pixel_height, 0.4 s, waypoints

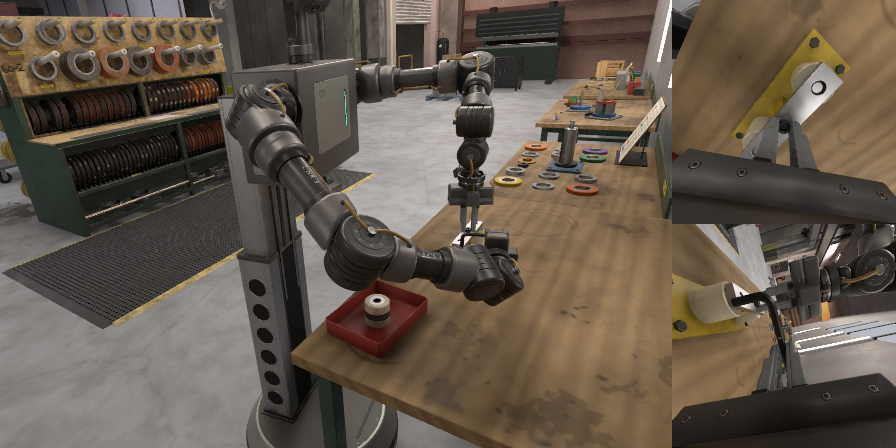R 347 450 901, 29 0 96, 0 -100 0, 8. L 332 487 1048, 0 100 0, 99 0 -12, 15. Base. Camera 592, -3 40 92, 100 7 0

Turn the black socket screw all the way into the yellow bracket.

R492236142500500500492 L467226105500608500485
